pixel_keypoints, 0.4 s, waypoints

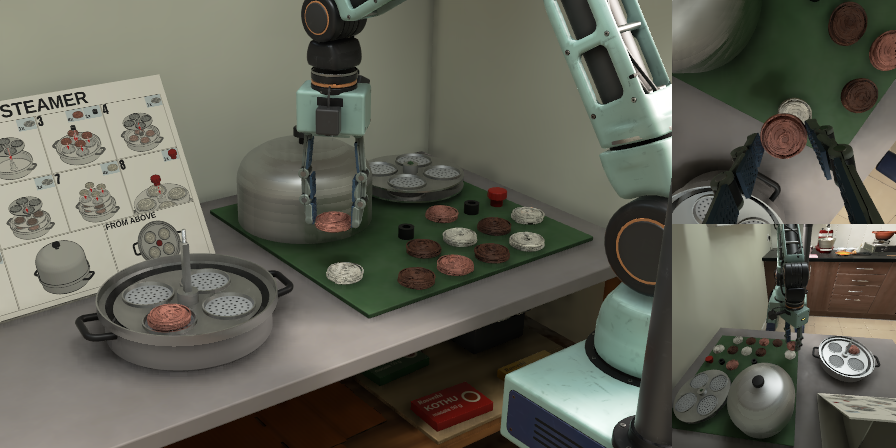R -3 -21 1366, 0 92 40, 98 8 -17, 53. Base. Camera 636, 0 -92 -40

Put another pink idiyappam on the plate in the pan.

R406322441385446442434452442 B500500500
